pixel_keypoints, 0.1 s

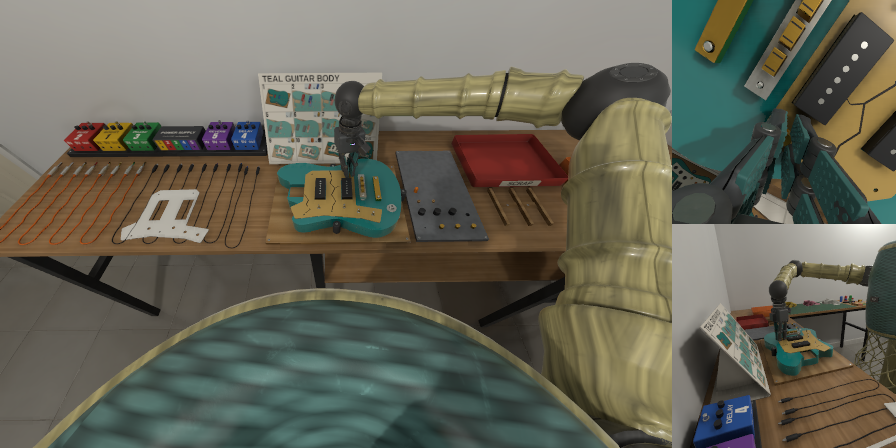R 40 -186 804, 0 57 82, -95 25 -18, 8. Base. Head 7 55. Camera 636, 0 -57 -82

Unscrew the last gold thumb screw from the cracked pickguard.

R512371502517415503505420500 B500500500 E500500
